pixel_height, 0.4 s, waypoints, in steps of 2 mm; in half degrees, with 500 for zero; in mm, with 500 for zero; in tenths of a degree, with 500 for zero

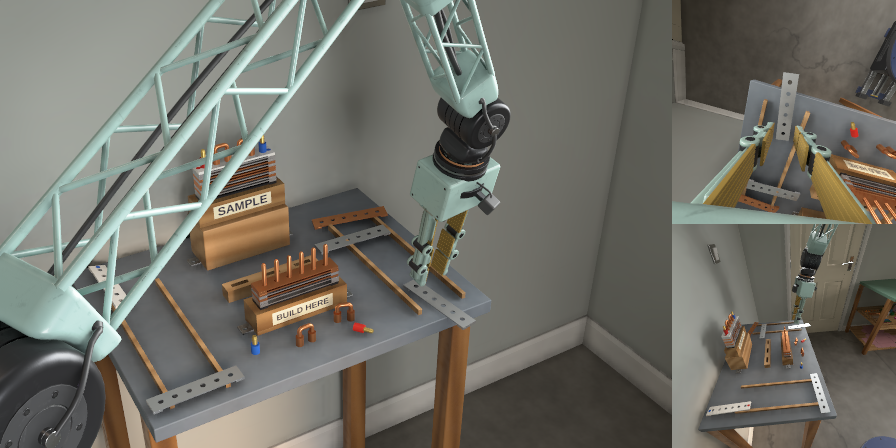R 162 924 1319, -13 97 18, -79 0 -62, 40. Base. Camera 1795, -1 53 85, 100 1 0

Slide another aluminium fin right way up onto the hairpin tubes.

R426272423483501487500 B500500500
